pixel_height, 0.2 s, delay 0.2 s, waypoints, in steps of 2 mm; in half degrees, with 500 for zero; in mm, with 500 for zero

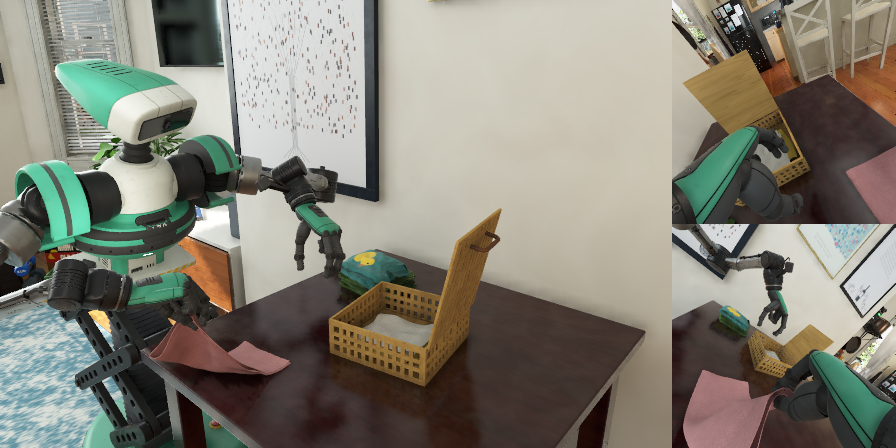R -262 452 834, 44 87 21, 77 -49 40, 0, tips 14 38 125, 25 49 125, 7 52 126, -10 43 56, -22 41 51. L -57 440 1024, -12 97 -21, -81 3 58, 60, tips 15 -9 124, 24 -84 125, 6 -84 125, -10 -40 66, -21 -39 60. Camera 1352, -1 32 95, 100 3 0

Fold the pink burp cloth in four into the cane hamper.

R200299467497517514500t502521492i496491496m499491495r500500500l501499501 L314267456500500500499t500500500i500500500m500500500r500500500l501500499
